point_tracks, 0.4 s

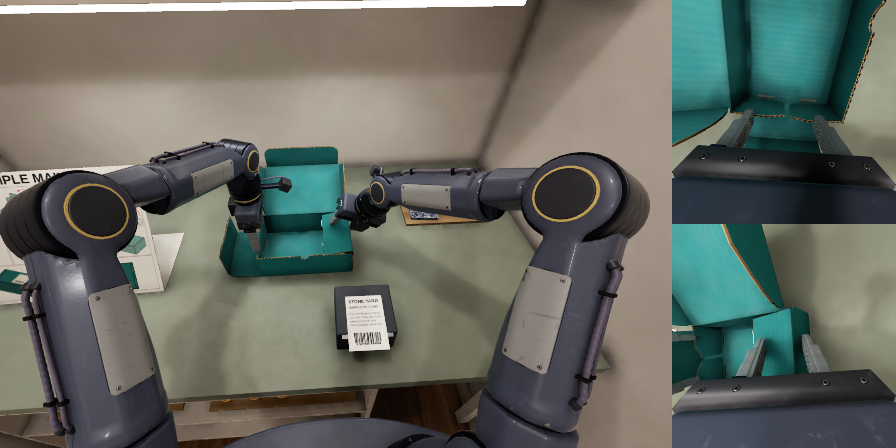R 20 -2 792, -41 29 86, 91 23 35, 47. L -196 22 765, 0 68 73, 8 73 -68, 79. Base. Head -4 46. Camera 1506, 0 -69 -72
0: (365.3, 206.4, 0.689)
1: (330.9, 219.0, 0.781)
2: (354.0, 225.1, 0.804)
10: (246.8, 196.1, 0.677)
11: (255.1, 247.1, 0.731)
12: (258.8, 217.7, 0.799)
base: (0.000, 0.000, 0.000)
head: (-0.068, 0.803)

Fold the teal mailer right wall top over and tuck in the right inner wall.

0: (351.8, 219.5, 0.689)
1: (333.8, 224.7, 0.804)
2: (351.8, 225.2, 0.811)
10: (248.2, 200.6, 0.685)
11: (256.2, 250.9, 0.738)
12: (259.9, 221.4, 0.806)
